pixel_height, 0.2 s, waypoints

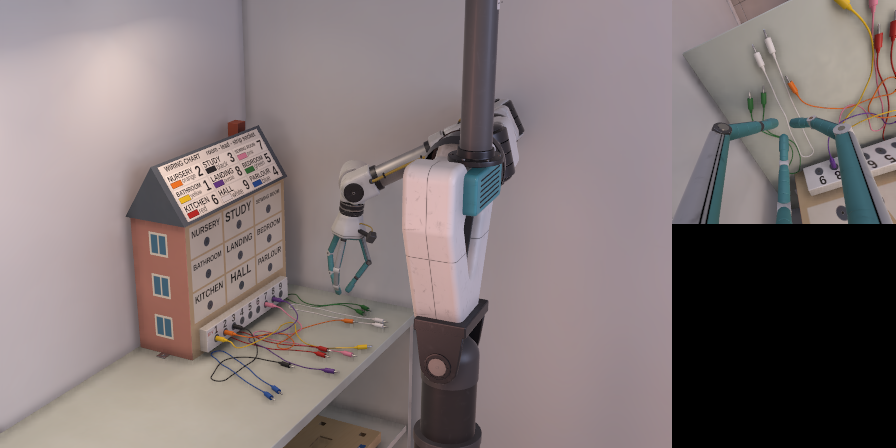R 8 939 2214, -12 99 5, -98 -11 -18, 20, tips 0 -16 200, 14 8 200, -14 8 200. Base. Camera 1011, 0 33 94, 100 1 0

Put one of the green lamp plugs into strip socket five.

R348287068478587475499t500500500i501500500m500500500 B500501500
